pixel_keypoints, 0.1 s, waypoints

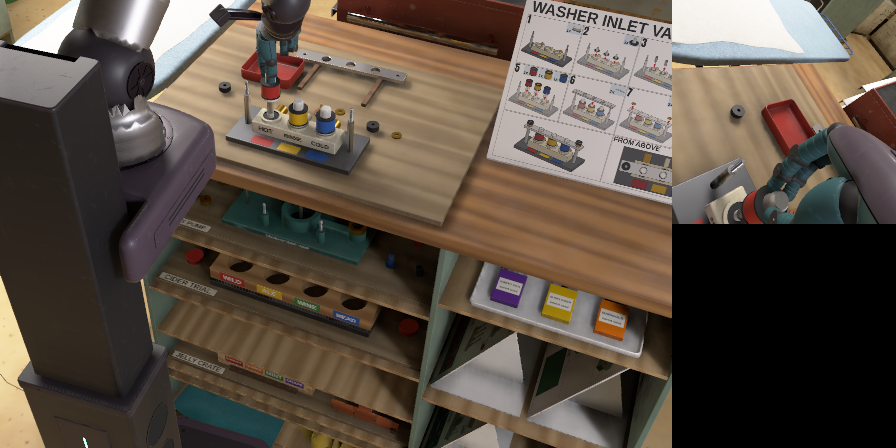R -118 -270 1494, -3 73 68, -18 -68 71, 10, tips 15 33 124, 24 57 125, 6 59 125, -10 42 56, -22 42 51. Base. Camera 1856, 3 -73 -68

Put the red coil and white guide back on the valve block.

R431188502434282505432273500t502519493i498491497m499493497r500500500l501499501 B501500500
